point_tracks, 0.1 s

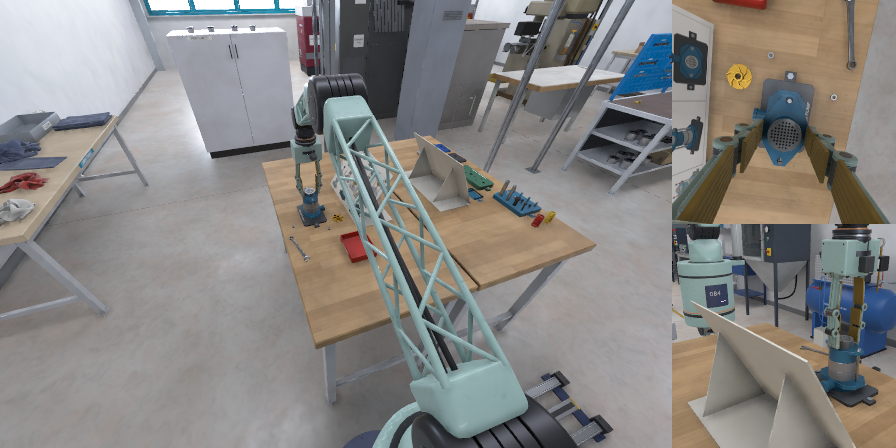R -127 -167 1242, 0 75 66, -94 23 -25, 66. Camera 858, 0 -75 -66
0: (306.8, 166.0, 1.163)
1: (317.2, 186.6, 1.253)
2: (299.9, 190.1, 1.231)

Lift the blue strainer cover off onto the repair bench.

0: (306.8, 166.3, 1.164)
1: (317.2, 186.8, 1.255)
2: (299.9, 190.3, 1.233)
